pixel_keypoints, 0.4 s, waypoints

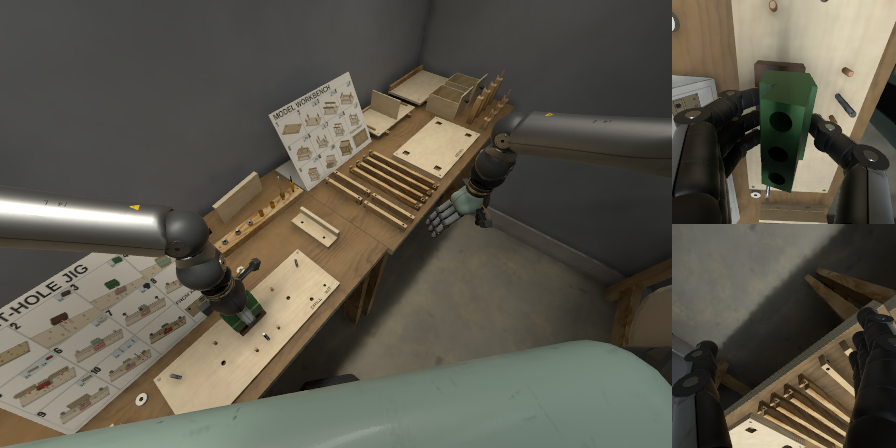R 354 1 760, 0 59 80, -99 13 -9, 126, tips 0 -75 145, 23 74 147, 0 74 147, -23 74 147. L -233 213 634, -1 59 81, 75 53 -38, 38, tips 0 29 144, 23 -27 146, 0 -27 147, -23 -27 147. Base. Head -9 53. Camera 734, 0 -59 -80

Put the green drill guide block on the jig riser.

R635458500641495500594504500t500500500i500500500m500500500r500500500 L390602512411637515401620506t500478493i500512497m500512497r500512497 B500500500
